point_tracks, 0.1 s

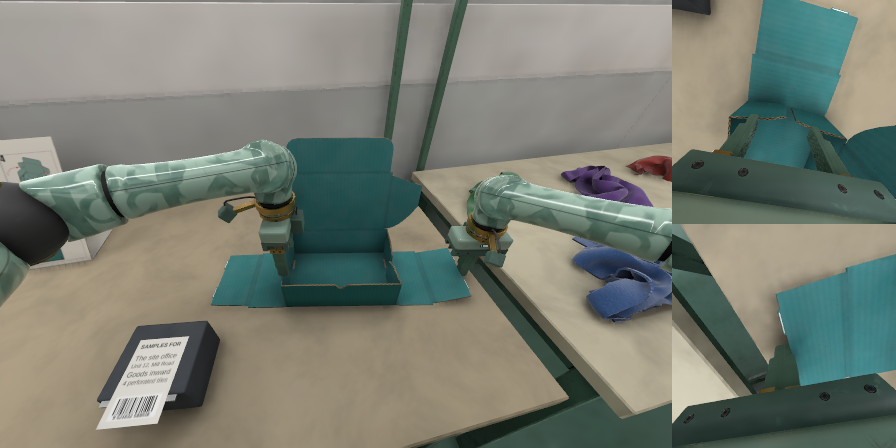R 298 108 581, 0 75 66, -100 0 0, 0. L -107 67 525, 0 75 66, -1 -66 75, 69. Base. Head 0 41. Camera 1282, 0 -76 -65
0: (480.9, 231.7, 0.502)
1: (465.2, 268.6, 0.581)
2: (456.8, 268.6, 0.581)
10: (276.4, 210.5, 0.446)
11: (287.8, 239.7, 0.558)
12: (281.7, 271.2, 0.492)
base: (0.000, 0.000, 0.000)
head: (0.001, 0.714)

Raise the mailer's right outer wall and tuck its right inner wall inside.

0: (479.6, 224.4, 0.489)
1: (463.8, 263.2, 0.569)
2: (455.2, 263.2, 0.569)
10: (277.1, 214.6, 0.454)
11: (288.3, 242.7, 0.566)
12: (282.2, 274.4, 0.498)
head: (-0.002, 0.715)
